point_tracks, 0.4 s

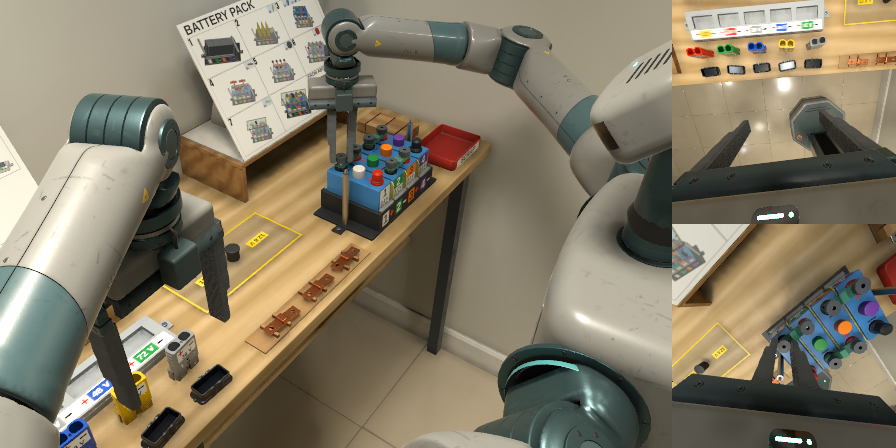R 11 -143 1263, 0 79 62, 99 -6 9, 24. L -171 135 655, 0 79 62, 53 -53 67, 128. Base. Camera 803, 0 -79 -62
0: (340.9, 101.4, 1.189)
1: (329.8, 154.7, 1.261)
2: (350.7, 153.6, 1.265)
10: (155.5, 265.5, 0.580)
11: (220.5, 306.0, 0.704)
12: (123.4, 398.0, 0.605)
base: (0.000, 0.000, 0.000)

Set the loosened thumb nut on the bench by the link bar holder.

0: (340.7, 100.8, 1.189)
1: (338.4, 156.0, 1.255)
2: (342.3, 151.3, 1.270)
10: (155.7, 265.1, 0.580)
11: (220.6, 305.7, 0.704)
12: (123.6, 397.6, 0.605)
